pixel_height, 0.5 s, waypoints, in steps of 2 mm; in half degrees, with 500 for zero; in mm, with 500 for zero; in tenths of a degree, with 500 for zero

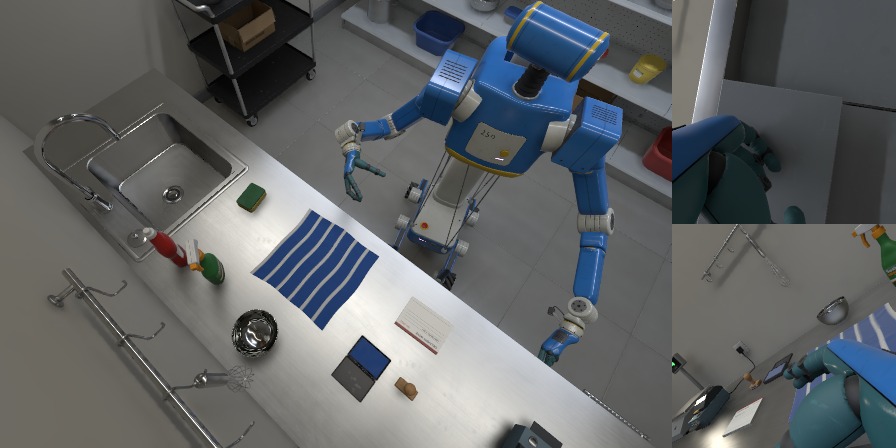R 119 911 570, 73 11 -68, -68 1 -73, 96, tips 15 -12 123, 21 106 124, 4 106 125. L 697 1170 32, -6 67 -74, 85 42 31, 25, tips 16 -20 107, 16 -75 108, 7 -44 74. Base. Camera 1951, 1 90 43, 100 -1 0

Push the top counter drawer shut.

R370184520500500500500 L540375391500500500501t500501500i500497501m500500499
